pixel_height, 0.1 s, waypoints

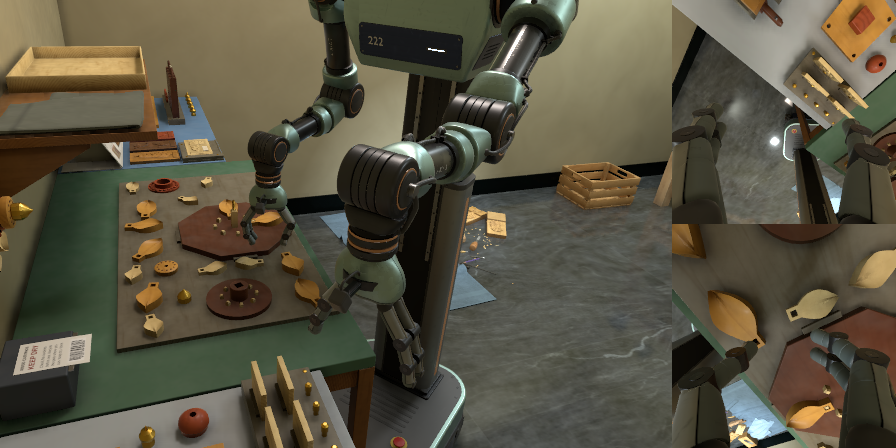R -133 646 1132, -1 100 0, -100 -1 9, 58, tips 0 -38 145, 12 37 146, -12 37 146. L 59 458 531, 0 100 0, -83 0 55, 126, tips 0 75 145, 12 -74 147, -12 -74 147. Base. Camera 720, 2 47 88, 100 -5 0

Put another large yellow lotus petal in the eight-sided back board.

R267237074500502500501t500501500i500501500m500500500 L361345262500500500500 B493500530
